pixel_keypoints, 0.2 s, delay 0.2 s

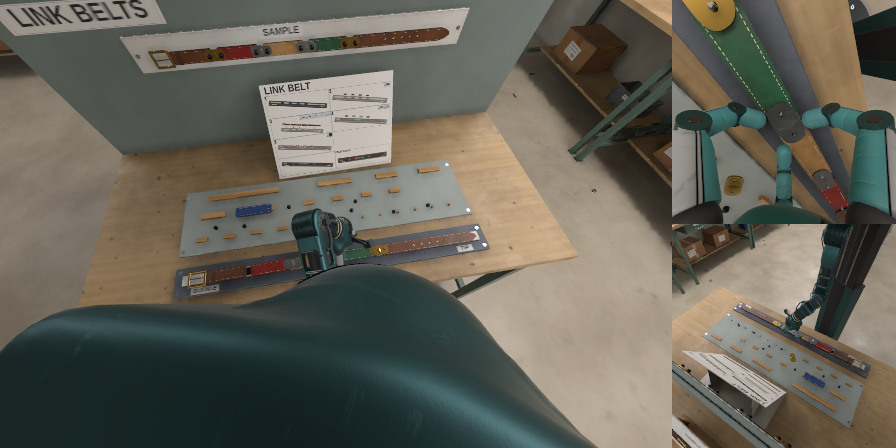R -1 93 766, 0 56 83, -75 55 -36, 46, tips 0 -31 136, 27 16 137, -27 15 136. Base. Head 19 62. Camera 743, 0 -46 -89

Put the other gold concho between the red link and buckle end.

R497508481507529486488552481t500499502i501501500m499501501 B500500500 E499500
